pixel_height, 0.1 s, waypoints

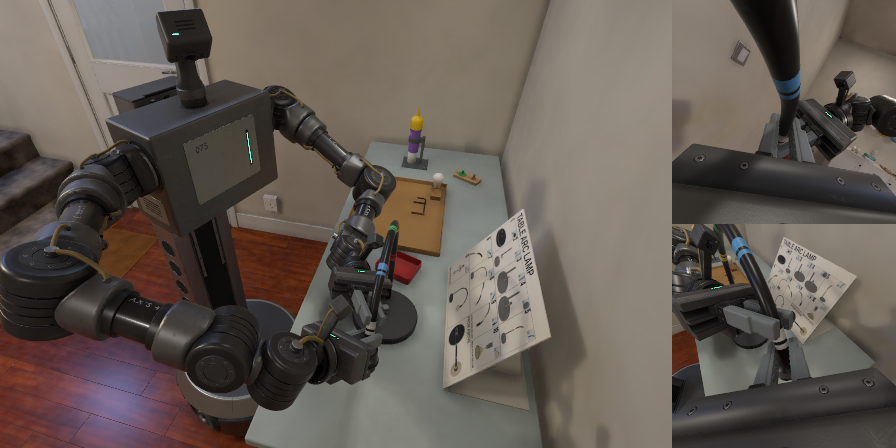R 60 558 392, 62 51 60, 76 -21 -61, 15. L 65 524 410, 18 -22 -96, -95 -28 -12, 14. Base. Camera 863, 0 62 79, 100 0 0

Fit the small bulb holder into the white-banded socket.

R368336306500500500519 L372316339500499500520 B500500500
